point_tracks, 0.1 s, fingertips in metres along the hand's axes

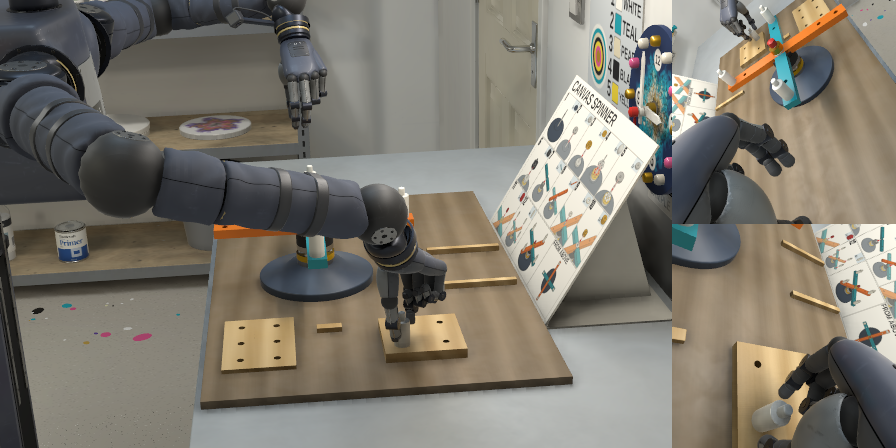R 91 133 1507, 4 93 36, 44 -34 83, 22, tips 15 21 125, 15 73 125, 6 44 74, -10 40 66, -21 39 59. L -71 -194 2018, 4 93 36, -25 -34 91, 44, tips 15 -17 125, 23 -76 125, 6 -76 125, -10 -40 66, -22 -39 60. Base. Camera 1569, -4 -93 -35
0: (400.3, 239.0, 1.464)
1: (396.2, 328.2, 1.489)
2: (408.2, 315.5, 1.524)
3 thumb: (0.015, 0.021, 0.125)
4 index: (0.015, 0.073, 0.125)
5 middle: (0.006, 0.044, 0.074)
6 ring: (-0.010, 0.040, 0.066)
7 little: (-0.021, 0.039, 0.059)
10: (291.9, 49.8, 1.975)
11: (291.7, 111.1, 2.047)
12: (299.4, 120.1, 1.989)
13 thumb: (0.015, -0.017, 0.125)
14 index: (0.023, -0.076, 0.125)
15 middle: (0.006, -0.076, 0.125)
16 ring: (-0.010, -0.040, 0.066)
17 little: (-0.022, -0.039, 0.060)
base: (0.000, 0.000, 0.000)

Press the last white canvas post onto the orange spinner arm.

0: (400.2, 238.6, 1.464)
1: (396.5, 327.6, 1.490)
2: (408.0, 315.4, 1.524)
3 thumb: (0.015, 0.024, 0.125)
4 index: (0.015, 0.070, 0.125)
6 ring: (-0.010, 0.040, 0.065)
10: (291.8, 49.7, 1.975)
11: (291.6, 111.0, 2.048)
12: (299.4, 120.1, 1.989)
base: (0.000, 0.000, 0.001)
